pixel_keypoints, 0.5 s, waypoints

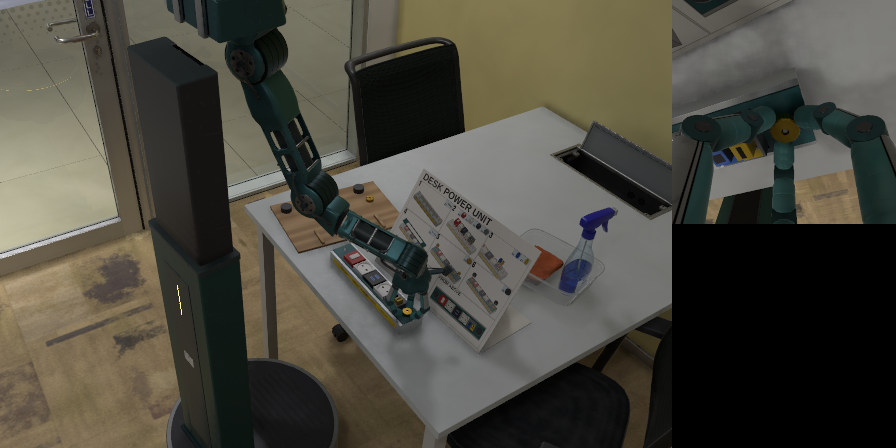R 183 218 1779, -2 78 62, -29 59 -75, 22, tips 0 -17 152, 16 9 152, -19 11 152. Base. Camera 1323, 2 -78 -62

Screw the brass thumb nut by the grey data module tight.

R575578502572618504568640499t500535473i458476458m544475459
